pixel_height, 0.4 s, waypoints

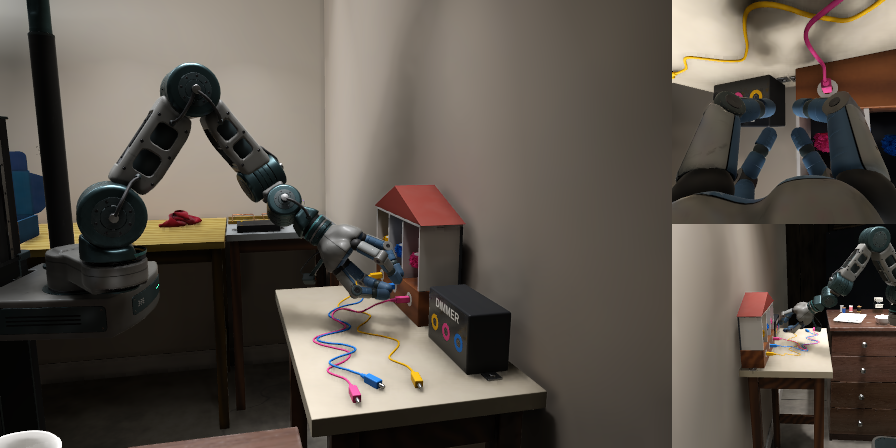R 104 273 924, 81 56 -18, 54 -59 60, 35, tips 0 -27 158, 27 0 158, 0 27 157, -27 0 157. Base. Camera 371, 0 17 99, 100 0 0

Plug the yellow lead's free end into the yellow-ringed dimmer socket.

R396292102503557507501t500500500i500500500m500500500r501500501 B500500500
